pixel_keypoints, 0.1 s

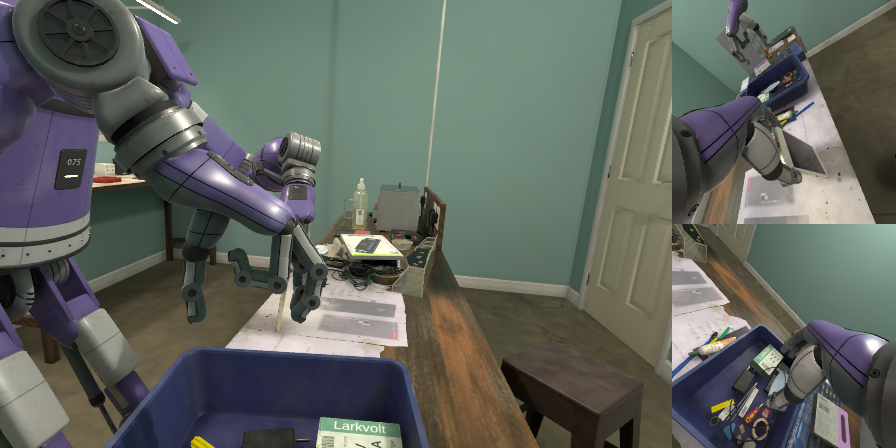R -77 72 319, -4 98 20, 98 1 19, 72, tips 15 3 125, 24 91 126, 7 90 125, -10 40 66. L -87 63 659, -5 98 18, -11 -18 98, 47, tips 15 -4 125, 15 -88 123, 6 -45 63, -10 -43 55. Base. Camera 329, 5 -98 -20

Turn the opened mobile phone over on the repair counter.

R413417500362622502462616499t500500500i500500500m500500500r500500500 L472464511469553499470565523t501488500i501512500m500500500r500500500 B500500500
